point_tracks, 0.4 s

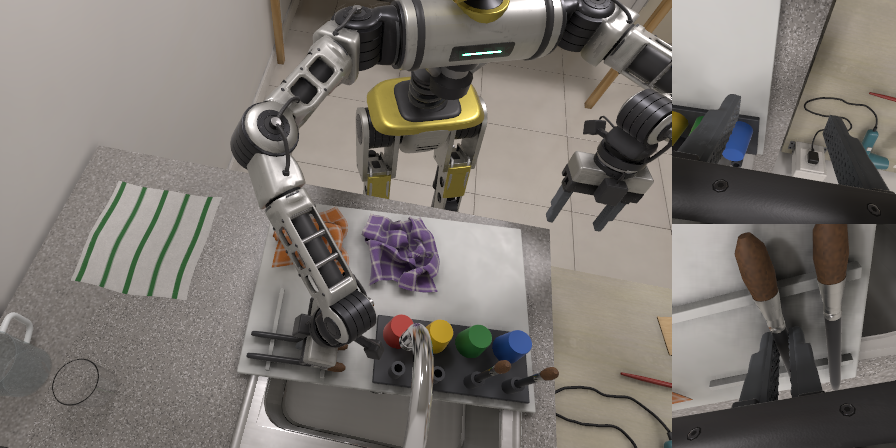R -59 213 800, -38 39 84, -14 88 -46, 10. L 419 -10 761, -9 67 74, 98 19 -6, 72. Base. Camera 1011, 3 -46 -89
0: (326.3, 326.9, 0.699)
1: (304.3, 330.9, 0.807)
2: (301.5, 347.4, 0.793)
10: (613.1, 164.7, 0.673)
11: (601.6, 222.5, 0.758)
12: (548.5, 212.4, 0.764)
base: (0.000, 0.000, 0.000)

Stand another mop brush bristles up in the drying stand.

0: (325.6, 326.7, 0.697)
1: (303.5, 331.6, 0.804)
2: (301.0, 346.2, 0.792)
